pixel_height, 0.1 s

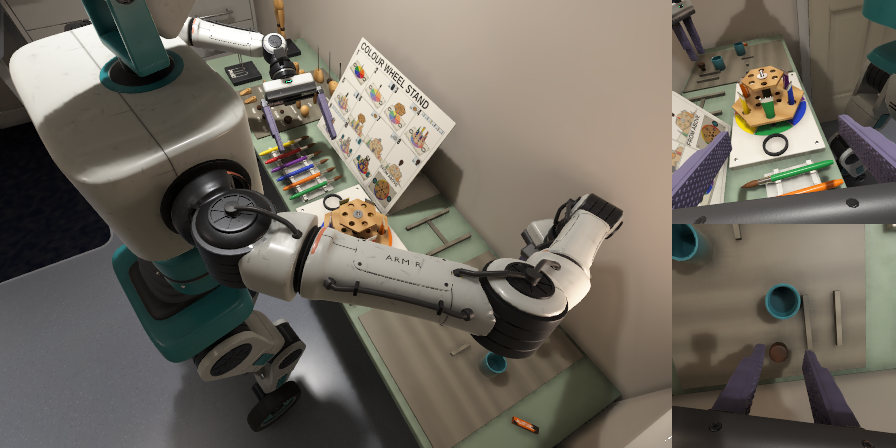R 417 708 340, 0 100 1, -21 -1 98, 46. L -60 622 699, 34 47 -81, -92 0 -39, 128. Base. Camera 787, 2 82 58, 100 -2 0

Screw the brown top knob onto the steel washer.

R524287077499499499500 L306140165500500500500 B500500500
